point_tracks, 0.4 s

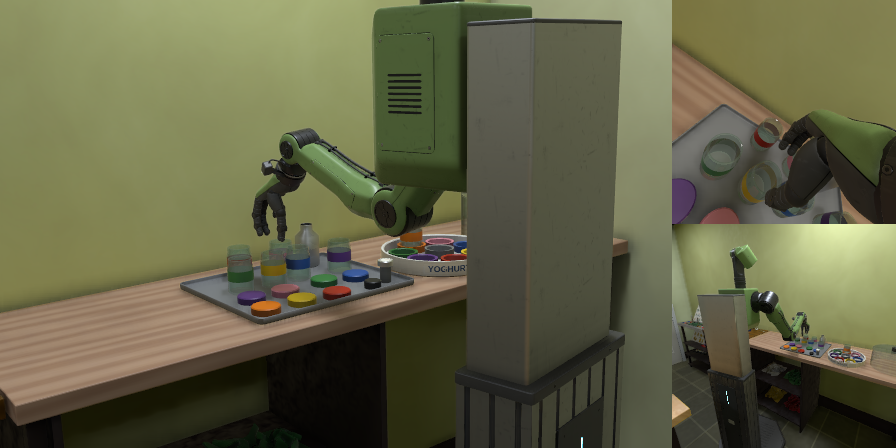R -140 18 1739, 3 98 21, -59 -15 79, 57, tips 15 10 125, 24 82 125, 6 83 125, -10 40 66. Base. Camera 496, -3 -98 -21
0: (268.3, 176.9, 1.714)
1: (280.3, 234.2, 1.708)
2: (261.8, 228.4, 1.770)
3: (0.015, 0.010, 0.125)
4: (0.024, 0.082, 0.125)
5: (0.006, 0.083, 0.125)
6: (-0.010, 0.040, 0.066)
base: (0.000, 0.000, 0.000)

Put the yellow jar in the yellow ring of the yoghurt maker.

0: (269.4, 193.9, 1.721)
1: (281.4, 250.9, 1.716)
2: (262.8, 244.6, 1.777)
4: (0.024, 0.083, 0.125)
5: (0.006, 0.084, 0.125)
